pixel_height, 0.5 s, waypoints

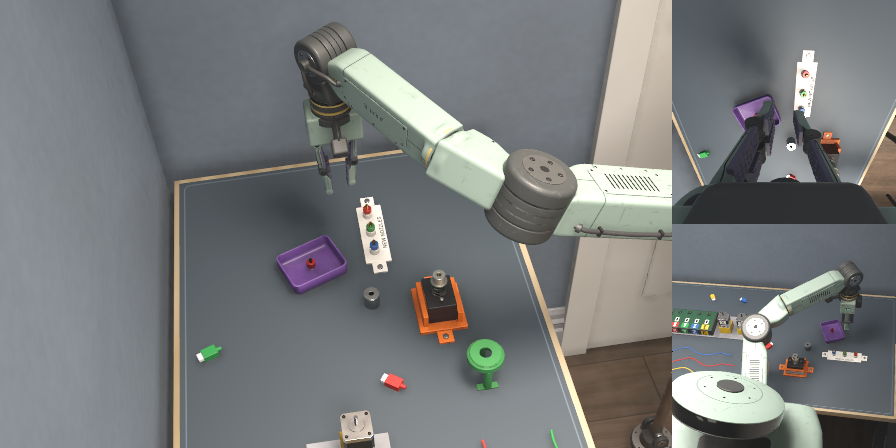R -78 1038 1059, 0 100 0, 99 0 14, 24. Base. Camera 1190, -6 74 68, 100 8 0

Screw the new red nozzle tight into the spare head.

R363182088500517500500 B500500500
